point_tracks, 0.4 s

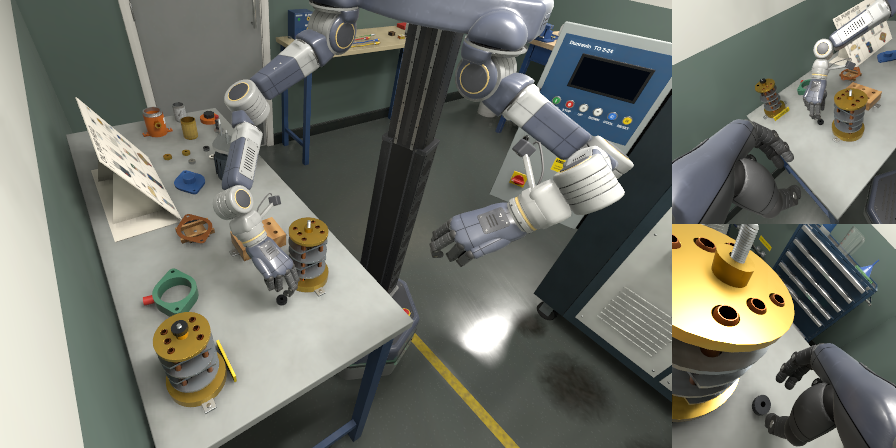R -138 149 912, -5 76 65, 81 42 -42, 38, tips 15 20 125, 24 73 125, 6 73 125, -10 40 66, -21 39 59. L 212 43 679, -16 48 86, 97 -10 23, 28, tips 15 -25 125, 24 -68 126, 6 -69 126, -10 -40 66, -22 -39 60. Base. Camera 1613, 8 -75 -66
0: (276.8, 248.7, 0.834)
1: (270.9, 277.4, 0.924)
2: (288.2, 288.7, 0.900)
3: (0.015, 0.020, 0.125)
4: (0.024, 0.073, 0.125)
5: (0.006, 0.073, 0.125)
6: (-0.010, 0.040, 0.066)
7: (-0.021, 0.039, 0.059)
10: (481.8, 213.3, 0.576)
11: (460.8, 244.4, 0.685)
12: (437.4, 247.5, 0.674)
13: (0.015, -0.025, 0.125)
14: (0.024, -0.068, 0.126)
15: (0.006, -0.069, 0.126)
16: (-0.010, -0.040, 0.066)
17: (-0.022, -0.039, 0.060)
base: (0.000, 0.000, 0.000)

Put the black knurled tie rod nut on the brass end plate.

0: (277.9, 253.8, 0.842)
1: (271.7, 281.9, 0.933)
2: (289.0, 293.3, 0.908)
10: (481.2, 212.7, 0.576)
11: (460.4, 243.9, 0.685)
12: (437.0, 247.0, 0.674)
14: (0.024, -0.069, 0.126)
17: (-0.021, -0.039, 0.060)
